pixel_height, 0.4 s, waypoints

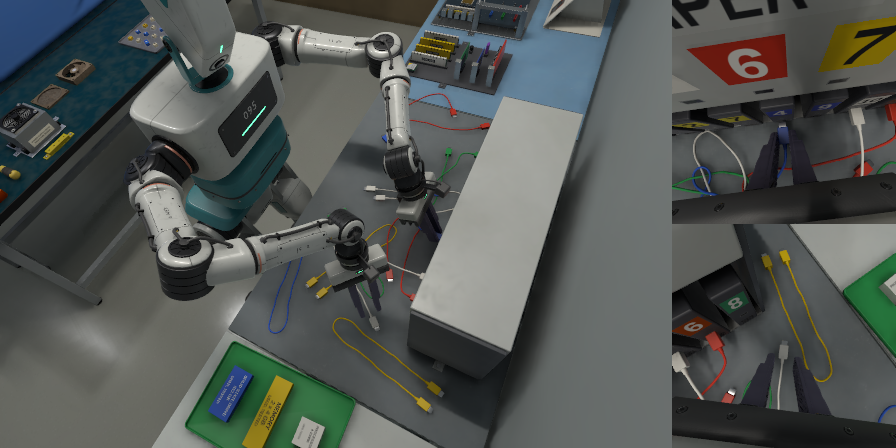R -36 909 313, 12 94 -32, -93 0 -36, 30. L 142 907 503, 34 93 -17, -46 0 -89, 16. Base. Camera 968, -11 85 52, 99 13 0

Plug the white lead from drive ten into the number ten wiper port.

R368309053 L435233061500500500484 B500500500
